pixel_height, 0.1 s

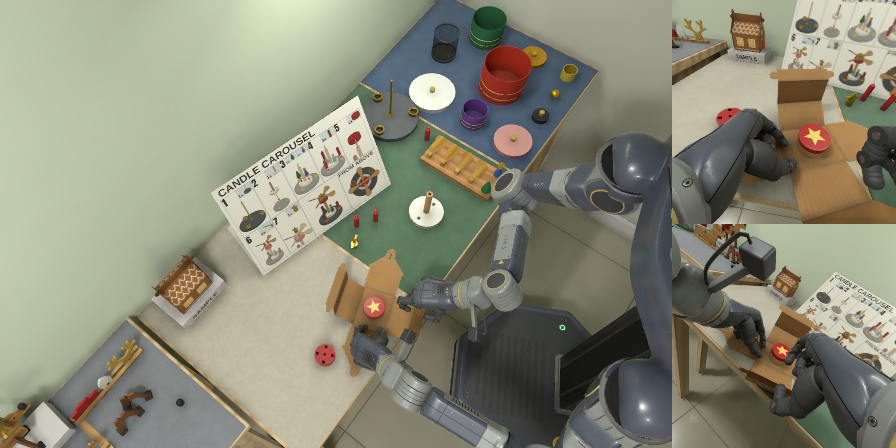R 119 1293 378, -30 95 -10, -91 -25 32, 20, tips 17 22 106, 17 69 107, 6 43 74, -10 41 66, -21 39 60. L 16 1348 356, 15 76 63, 97 0 -23, 11, tips 16 -29 125, 15 -65 126, 7 -44 74, -10 -40 66, -21 -39 59. Base. Camera 1363, -5 90 43, 100 5 0

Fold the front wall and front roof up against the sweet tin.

R408310075505501506498t500500500i500495500m500501500r500500500l500500500 L371329009499500500502t492502500i500502500m500500500r500500500l500500500
